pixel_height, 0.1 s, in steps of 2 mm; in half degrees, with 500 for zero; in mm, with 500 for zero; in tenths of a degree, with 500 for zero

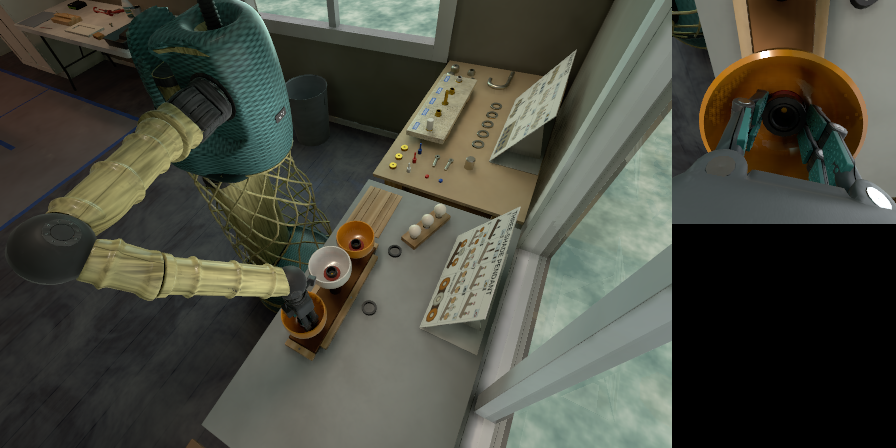R -196 1000 399, -1 100 0, 67 0 -75, 50. Base. Camera 1144, -8 80 60, 100 10 0

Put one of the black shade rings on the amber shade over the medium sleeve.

R304315072499555498490 B500500500
